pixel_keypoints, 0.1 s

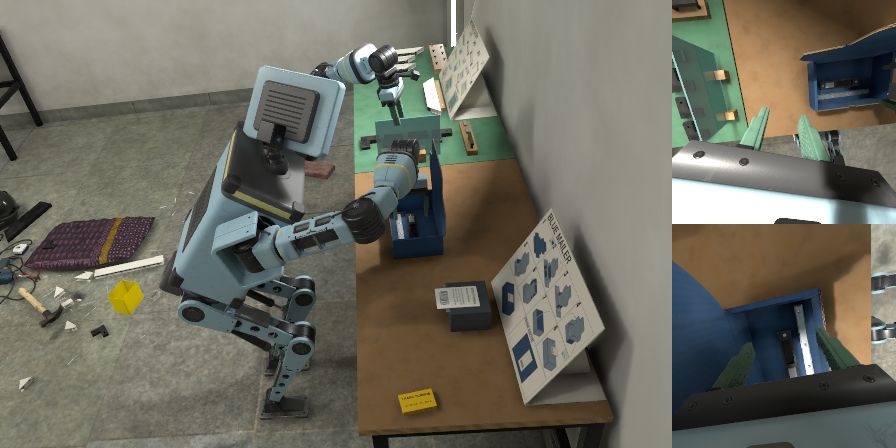R 232 -31 1908, 13 88 45, -99 12 7, 84. L 207 -349 2026, 29 78 55, -33 62 -71, 40. Base. Camera 1326, -12 -77 -63

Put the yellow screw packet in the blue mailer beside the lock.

R570449479595499479553506479 L553292500 B500500500
